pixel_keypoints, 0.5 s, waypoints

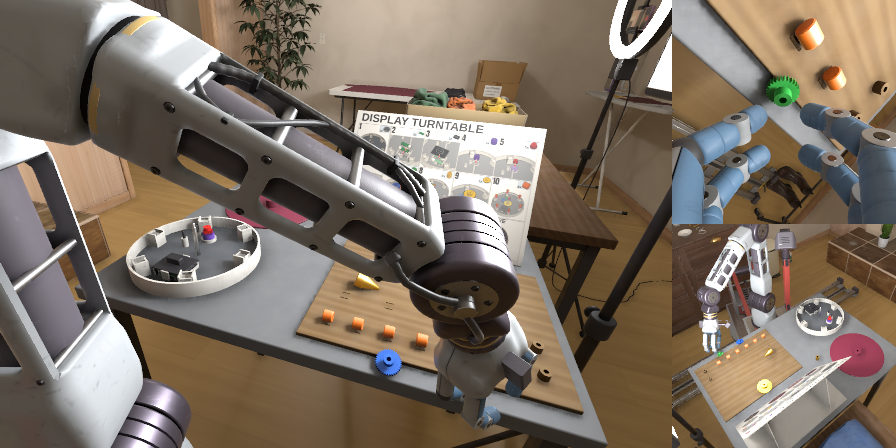R 190 204 415, 38 70 60, 76 -61 24, 24, tips 18 -20 146, 18 20 147, -18 19 146, -18 -20 147. Base. Camera 1168, 5 -88 -48

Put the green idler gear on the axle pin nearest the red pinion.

R639673544634762537659730530t500501500i500501499m500500500r500500500 B500500500
